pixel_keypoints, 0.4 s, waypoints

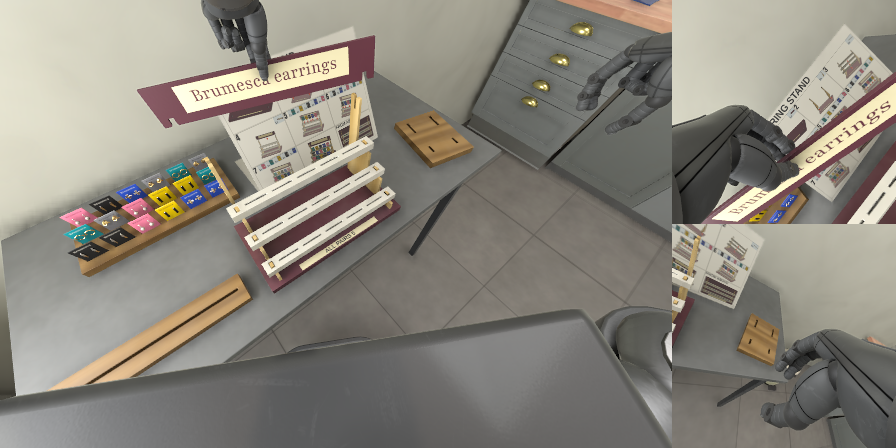R 352 -146 326, 0 51 86, -14 -85 50, 36, tips 13 15 104, 20 63 105, 5 63 105, -9 34 56, -18 32 50. L -105 -221 351, 4 49 87, 35 81 -47, 0, tips 13 -33 104, 21 -43 105, 6 -44 105, -8 -34 49, -17 -32 45. Base. Camera 1298, 0 -51 -86

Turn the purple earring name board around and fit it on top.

R873157500779356496748314503t500499500i500501500m500500500r500500500l500500499 L431154645451307604445298598t504473485i495514493m498514491r500500500l500500500 B500500500
